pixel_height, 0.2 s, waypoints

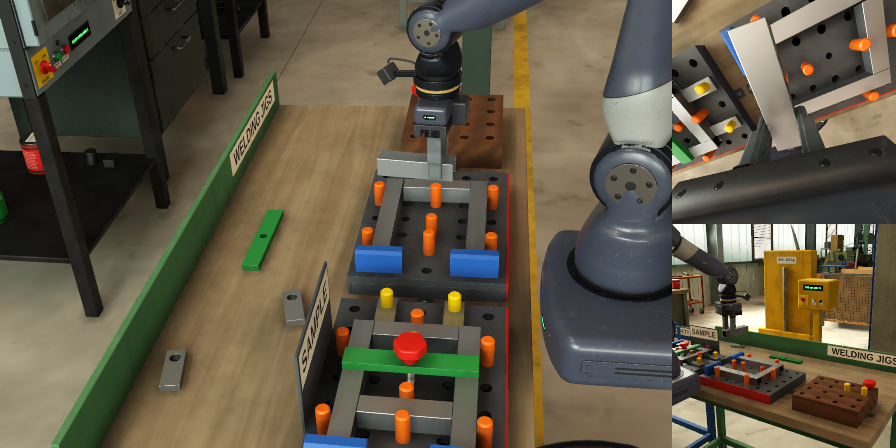R 116 638 1144, 0 100 -1, 29 1 96, 30. Base. Camera 842, -3 54 84, 100 6 0

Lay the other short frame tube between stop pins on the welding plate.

R448183160501489500490 B500500500
